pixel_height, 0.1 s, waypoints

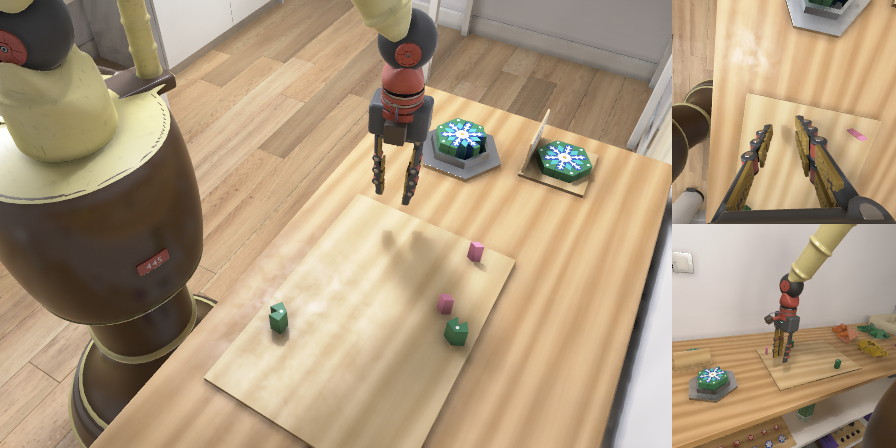R 105 670 708, 2 100 1, 96 -1 -29, 37. Camera 773, 0 74 68, 100 -1 0

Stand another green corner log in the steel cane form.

R369206103499501501500
